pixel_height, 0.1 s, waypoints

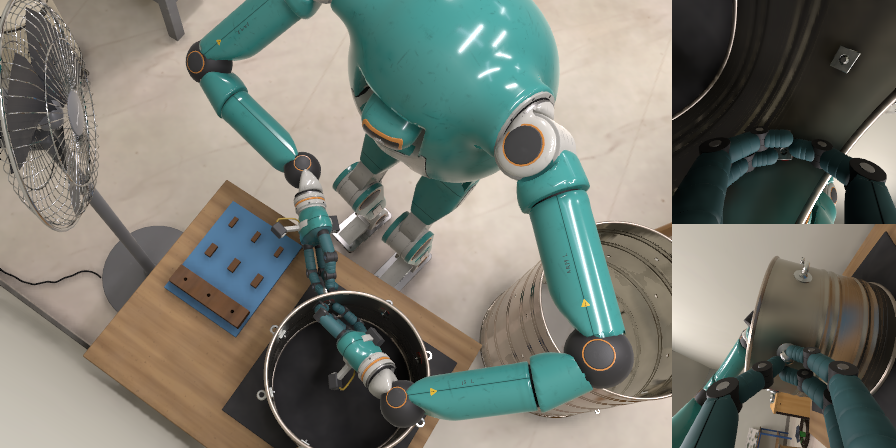R 32 1115 308, 22 0 -98, -28 96 -7, 0, tips 0 -8 144, 12 11 148, -12 2 143. L 28 1122 269, -51 41 76, -58 -82 5, 3, tips 0 13 130, 12 0 127, -12 -13 132. Base. Camera 1253, 4 93 36, 100 -4 0

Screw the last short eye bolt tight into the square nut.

R327284137500500500515t500487500i500511499m500513502 L325305131500500500497t500491494i500499500m500514493 B500500500
